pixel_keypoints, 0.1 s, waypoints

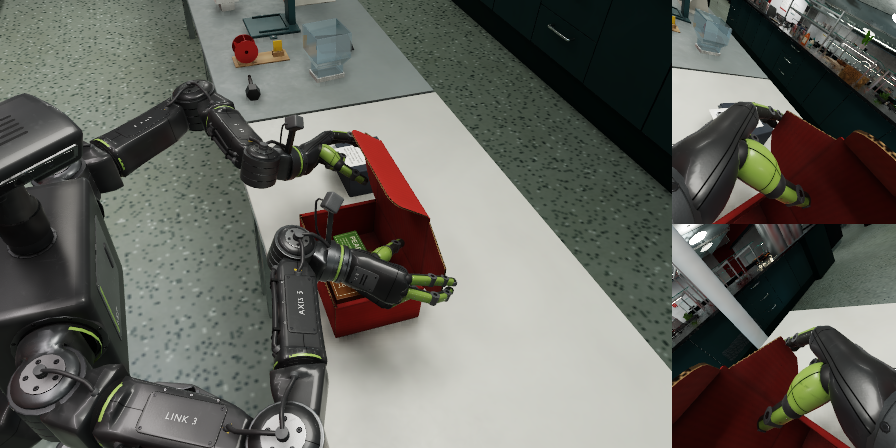R 142 67 914, 73 -12 67, 61 56 -56, 96, tips 15 -12 123, 23 104 125, 6 106 125, -10 40 66, -22 39 60. L 53 -127 1110, 92 31 26, -4 71 -71, 96, tips 15 12 123, 24 -107 124, 6 -106 125, -10 -40 66, -21 -39 59. Base. Camera 866, 1 -72 -70

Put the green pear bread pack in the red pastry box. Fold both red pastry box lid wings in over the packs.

R515579499544528500591592500t500500500i501503499m500500500l500500500 L459382486515440488516388485t500501500i500502501l500500500 B500500500
